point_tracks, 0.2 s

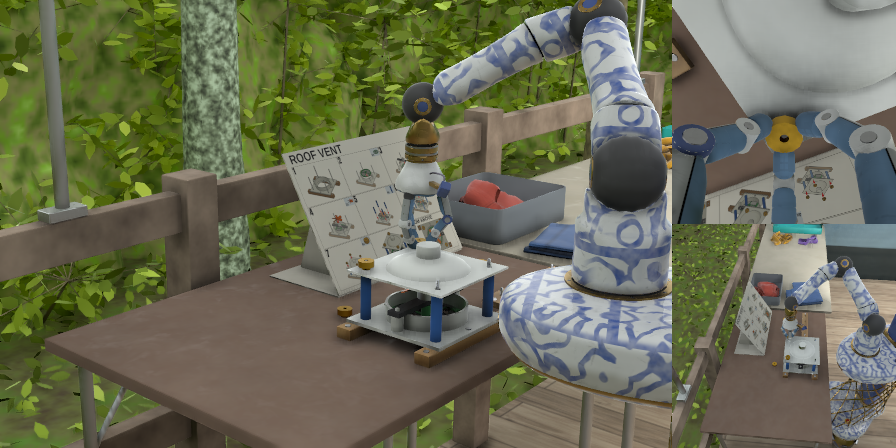R 154 27 1820, 0 96 28, -99 -4 13, 22, tips 0 -19 146, 17 9 147, -17 10 147. Base. Camera 665, 0 -96 -27
0: (419.9, 174.4, 1.786)
1: (429.7, 238.2, 1.817)
2: (406.9, 237.2, 1.822)
3: (0.000, -0.019, 0.146)
4: (0.017, 0.009, 0.147)
5: (-0.017, 0.010, 0.147)
base: (0.000, 0.000, 0.000)

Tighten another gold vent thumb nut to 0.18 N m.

0: (420.2, 174.3, 1.788)
1: (424.8, 238.9, 1.813)
2: (412.1, 236.4, 1.828)
3: (0.000, -0.008, 0.141)
4: (0.001, 0.001, 0.139)
5: (-0.002, 0.000, 0.139)
